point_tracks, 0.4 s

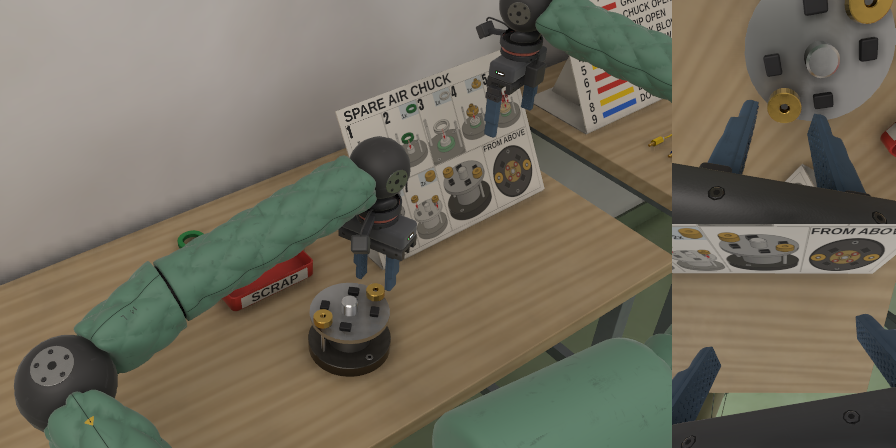R 308 -192 1397, 1 77 63, 67 -48 58, 110. L 63 82 1247, 1 78 63, -84 -33 42, 42. Camera 986, -1 -77 -64
0: (518.3, 53.0, 1.321)
1: (488.4, 129.6, 1.360)
2: (528.0, 100.4, 1.435)
10: (376.8, 215.3, 1.171)
11: (358.3, 267.7, 1.260)
12: (391.9, 281.8, 1.234)

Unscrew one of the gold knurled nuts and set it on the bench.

0: (518.2, 53.1, 1.321)
1: (488.3, 129.6, 1.360)
2: (527.8, 100.4, 1.435)
10: (376.3, 228.2, 1.187)
11: (358.1, 278.9, 1.276)
12: (391.2, 293.1, 1.250)
